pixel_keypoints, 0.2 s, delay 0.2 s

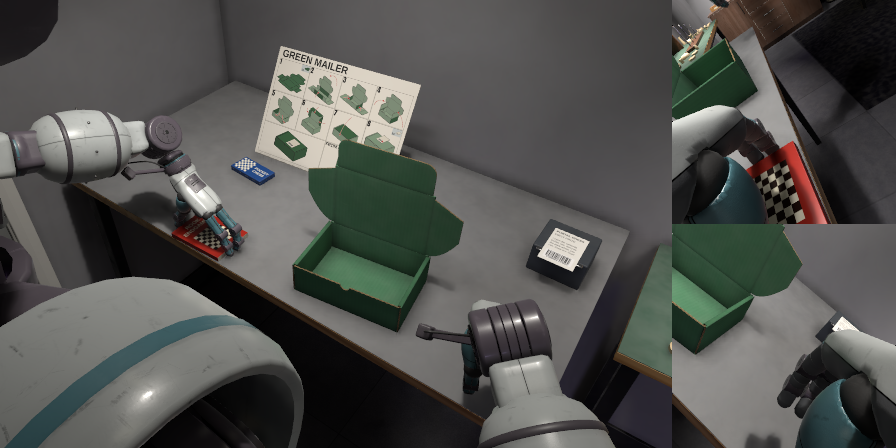R 225 226 901, -2 75 66, 36 -61 70, 60, tips 21 17 153, 30 98 154, 6 98 154. L -306 30 1307, -1 76 65, -84 -35 40, 119, tips 22 26 144, 30 -137 148, 6 -139 148. Base. Camera 900, 2 -75 -66

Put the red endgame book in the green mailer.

R651636500632738498641676502t500500500i500500500m500500500 L362458500348502500392534500t500472508i499521507m500512504 B500500500
